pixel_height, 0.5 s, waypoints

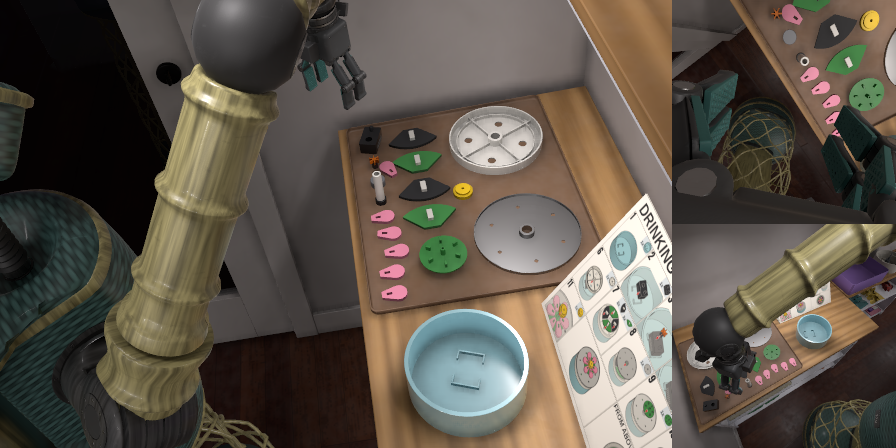R -138 822 1078, 2 100 2, 72 0 -70, 87. Base. Camera 1142, -12 74 66, 99 16 0

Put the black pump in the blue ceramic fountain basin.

R346049318509456495473 B500500500
